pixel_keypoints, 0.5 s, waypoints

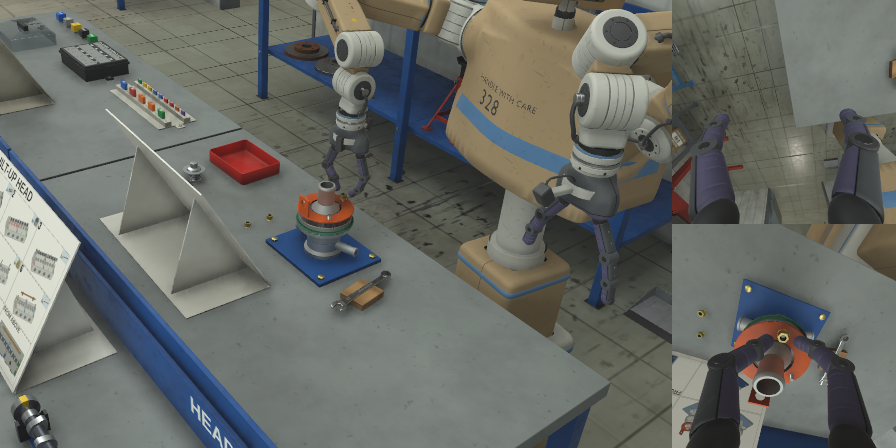R 19 -77 1646, -7 84 54, 83 35 -44, 22, tips 0 -20 146, 0 19 147. L 312 53 1040, -6 84 54, -50 -49 72, 126, tips 0 75 146, 0 -74 147. Base. Camera 961, 6 -84 -53

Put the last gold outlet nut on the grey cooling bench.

R512376504499446504517456503t500500500i500500500 L750442500692517500769602500 B500501500
